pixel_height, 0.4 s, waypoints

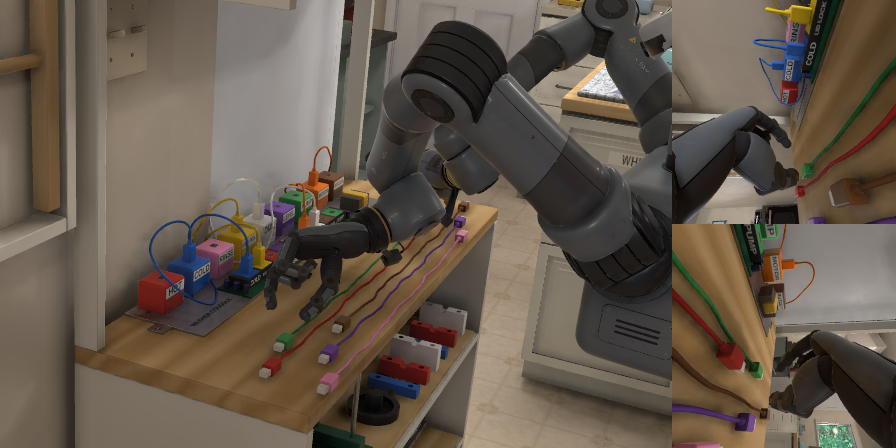R 232 558 1727, 32 63 70, -78 -24 58, 17, tips 17 23 124, 26 70 125, 6 44 75, -13 40 67. L -14 559 1211, -31 64 -70, 95 24 -20, 18, tips 17 -23 123, 26 -70 125, 6 -44 75, -13 -40 67. Base. Camera 607, 3 34 94, 100 -8 0

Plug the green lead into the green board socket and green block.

R423196048500493500501t500500500i500500501m500500500r500500499 L291313047500493500501t500500500i500500500m500500500r500500499 B500500474
